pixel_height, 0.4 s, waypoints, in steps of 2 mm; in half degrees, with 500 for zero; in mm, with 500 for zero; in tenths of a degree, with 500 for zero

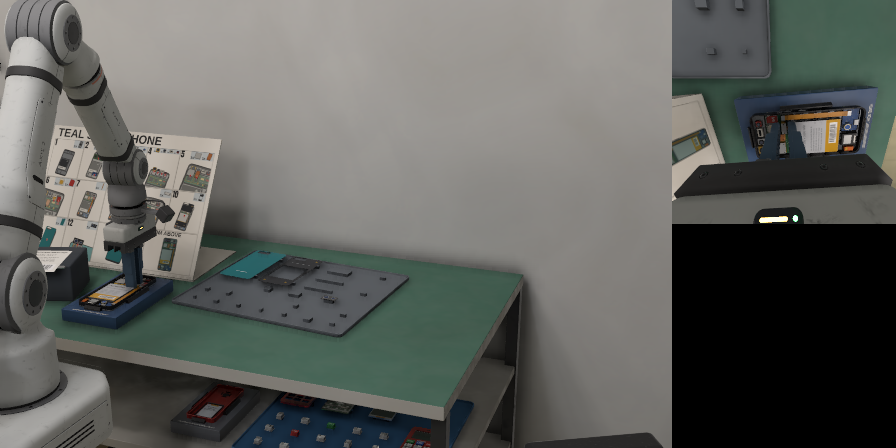R -397 692 1768, 0 100 0, -37 0 -93, 11. Base. Camera 1539, 0 31 95, 100 1 0

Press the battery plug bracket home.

R133276425 B500500500
